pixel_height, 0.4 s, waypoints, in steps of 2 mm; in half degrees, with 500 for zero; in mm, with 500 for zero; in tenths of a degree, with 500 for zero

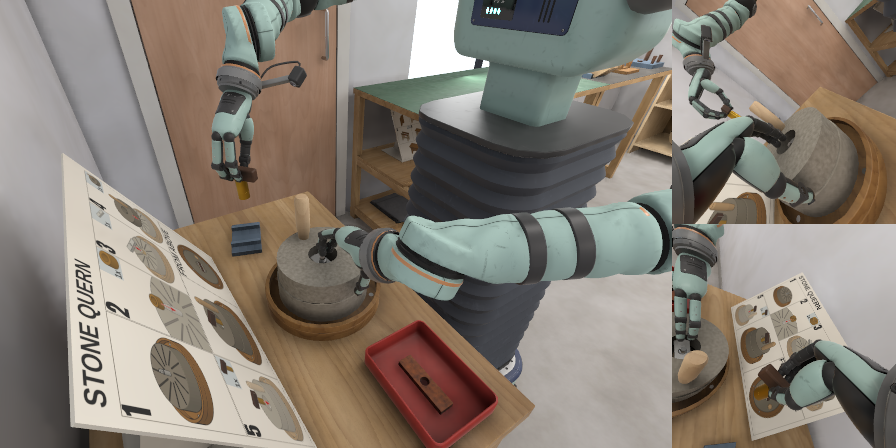R -148 245 482, 0 100 0, -31 0 -95, 9, tips 12 29 104, 17 51 105, 3 51 105. L 13 363 391, -22 94 25, 58 33 -74, 69, tips 13 1 105, 18 -81 106, 4 -81 106. Base. Camera 1262, 0 58 81, 100 -1 0

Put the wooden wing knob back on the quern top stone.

R282161523501487500491t501512496i500492498m500495498 L360261471501499500495t500499500i500504500m500503500 B500500500
